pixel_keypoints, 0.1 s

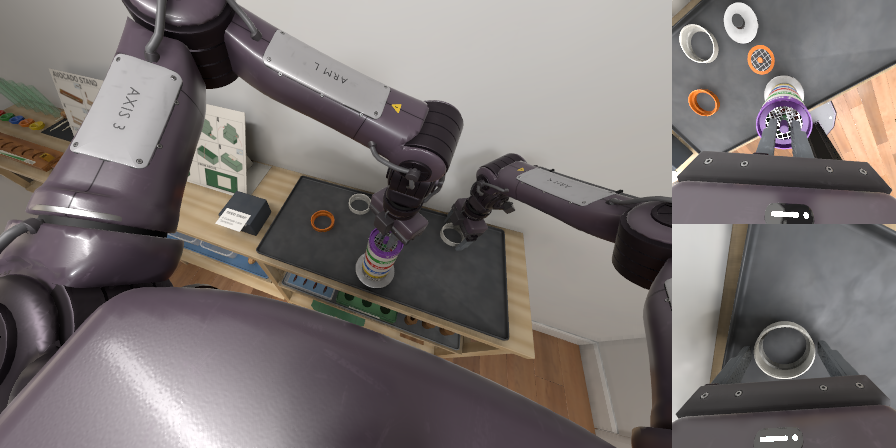R 392 31 743, 0 53 85, 8 84 -53, 95. L 121 33 526, 0 54 84, 57 69 -44, 20. Base. Camera 672, 0 -53 -85

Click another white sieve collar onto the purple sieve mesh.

R635481500610491500623536500 L563472492556528494544510494 B500500500
